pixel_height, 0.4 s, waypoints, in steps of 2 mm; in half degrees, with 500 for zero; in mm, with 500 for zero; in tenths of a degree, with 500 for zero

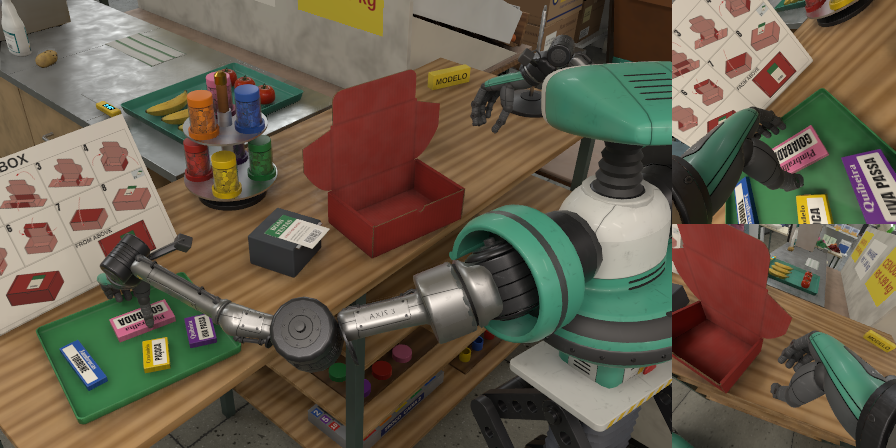R 335 735 1430, -25 94 -24, -70 0 72, 33, tips 15 23 124, 21 71 126, 4 71 125, -12 71 122, -27 73 109. L -373 884 988, 5 100 3, 51 0 -86, 77, tips 15 0 124, 21 -92 125, 4 -93 126, -13 -93 121, -27 -94 107. Base. Camera 1820, 0 58 82, 100 1 0

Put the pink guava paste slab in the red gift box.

R486122542500500500501t500500500i500501500m500500500r500500500l500500500 L142316454500500500499t500500500i500500500m500500500r500500500l500500500 B500500500
